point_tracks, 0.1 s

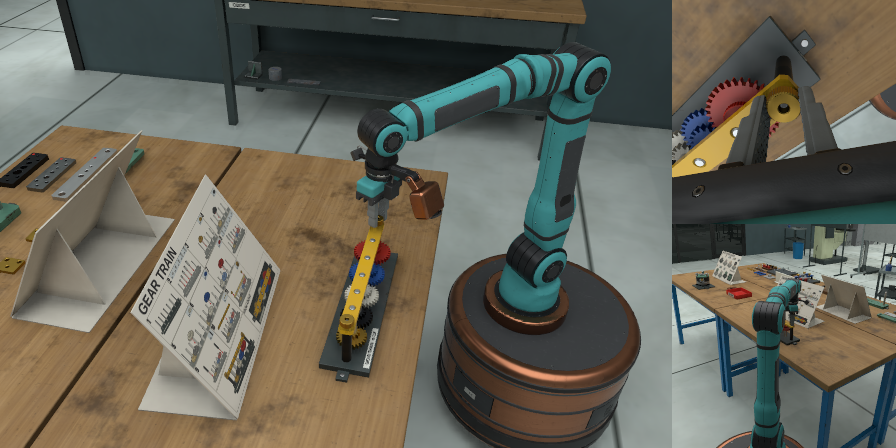R 98 -14 1413, 0 80 60, 66 -46 60, 26. Base. Camera 1818, 0 -80 -60
0: (379.1, 173.6, 1.340)
1: (370.7, 221.6, 1.399)
2: (382.9, 212.8, 1.426)
base: (0.000, 0.000, 0.000)

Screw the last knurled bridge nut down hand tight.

0: (378.8, 173.6, 1.341)
1: (369.4, 218.3, 1.410)
2: (384.1, 216.0, 1.417)
